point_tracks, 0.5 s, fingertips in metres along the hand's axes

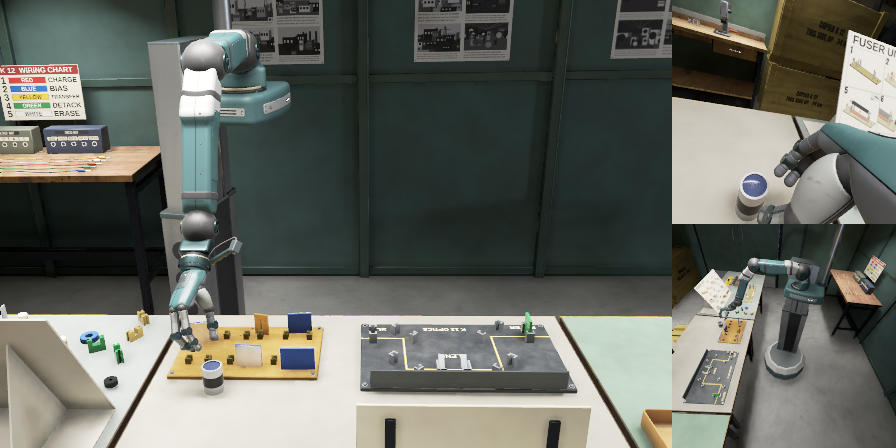R -259 226 1212, 36 93 8, -52 27 -81, 34, tips 15 22 125, 21 71 125, 4 71 125. Base. Camera 728, -2 -94 -35
0: (179.8, 281.7, 1.202)
1: (212.2, 332.5, 1.234)
2: (193.2, 344.1, 1.190)
3 thumb: (0.015, 0.022, 0.125)
4 index: (0.021, 0.071, 0.125)
5 middle: (0.004, 0.071, 0.125)
base: (0.000, 0.000, 0.000)

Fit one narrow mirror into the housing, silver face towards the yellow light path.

0: (179.8, 282.6, 1.201)
1: (212.2, 333.4, 1.233)
2: (193.1, 345.0, 1.189)
base: (-0.096, -0.009, 0.203)
